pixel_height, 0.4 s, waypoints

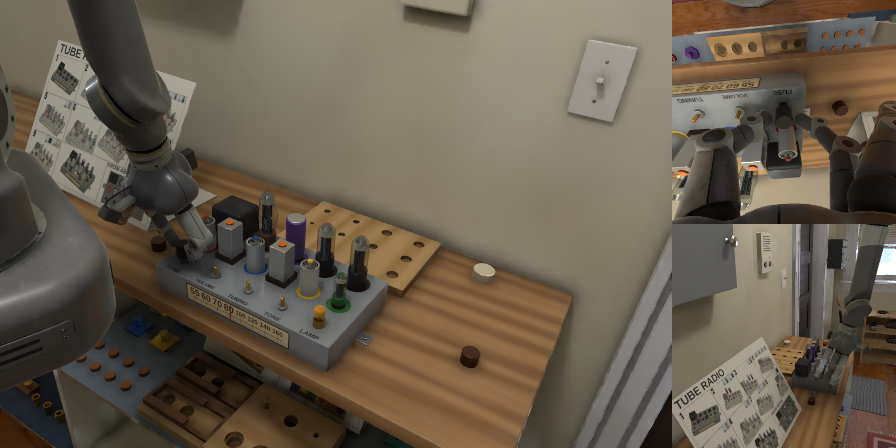R -214 521 761, 12 97 23, -78 -5 62, 29, tips 0 -28 176, 30 122 160, 0 25 178, -30 121 160. Base. Camera 610, 4 52 85, 100 -7 0

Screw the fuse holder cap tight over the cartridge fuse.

R182241090500500500501t500500500i500502498m500500500r500503497 B500500500
